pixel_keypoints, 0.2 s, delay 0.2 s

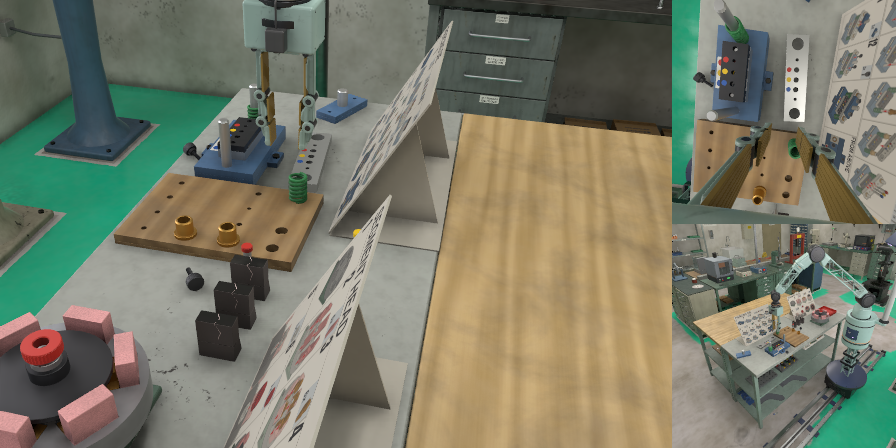R -89 -167 1208, -3 82 57, 97 15 -17, 50. Base. Camera 1515, 2 -83 -56

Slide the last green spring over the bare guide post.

R459295467441388468480395467 B500500500
